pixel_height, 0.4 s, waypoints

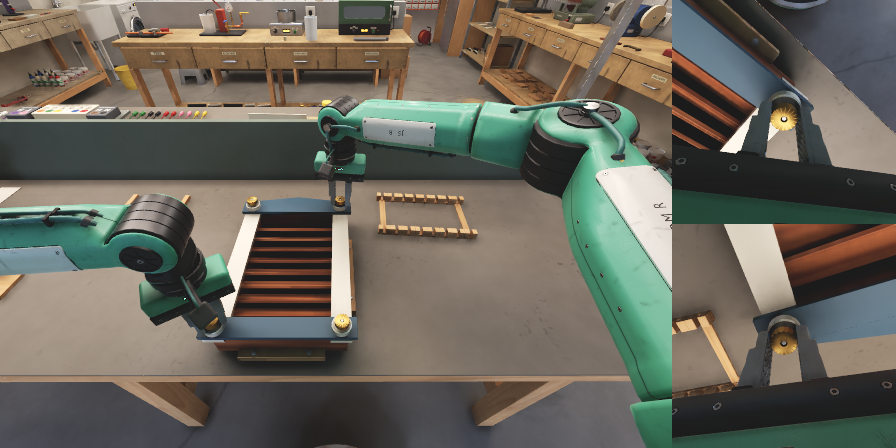R 11 443 546, 1 100 1, -99 1 13, 24. L -211 443 224, 0 100 -1, -86 -1 -50, 25. Base. Head 0 44. Camera 542, 0 70 72, 100 0 0

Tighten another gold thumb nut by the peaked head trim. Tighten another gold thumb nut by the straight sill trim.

R339198100501614501476 L209319100500613498475 B500500500
